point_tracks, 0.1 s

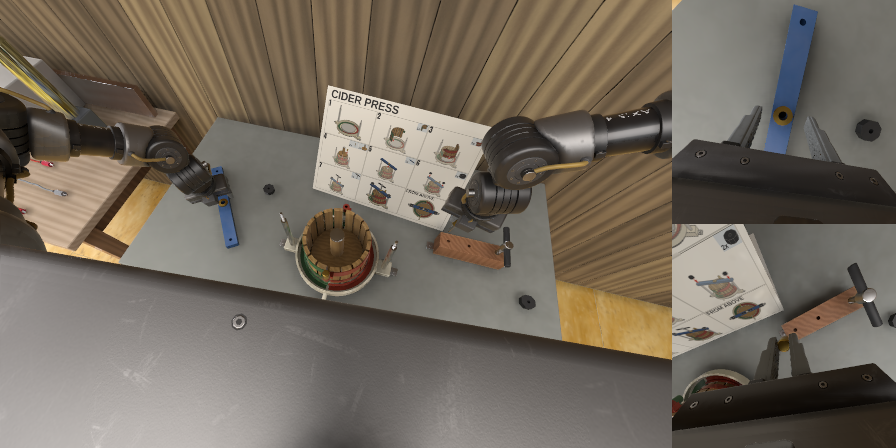R 302 -11 636, 15 20 97, 85 46 -23, 15. L -366 -82 811, -11 16 98, 94 -30 15, 60. Base. Camera 1497, 0 -46 -89
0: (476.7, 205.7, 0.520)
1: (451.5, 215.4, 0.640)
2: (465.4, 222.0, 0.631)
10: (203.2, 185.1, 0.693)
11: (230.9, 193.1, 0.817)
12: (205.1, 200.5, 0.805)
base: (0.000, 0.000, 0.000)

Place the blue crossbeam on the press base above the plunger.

0: (455.7, 195.2, 0.506)
1: (436.6, 208.7, 0.624)
2: (444.8, 212.3, 0.619)
10: (203.0, 185.1, 0.694)
11: (230.8, 193.1, 0.818)
12: (205.0, 200.5, 0.805)
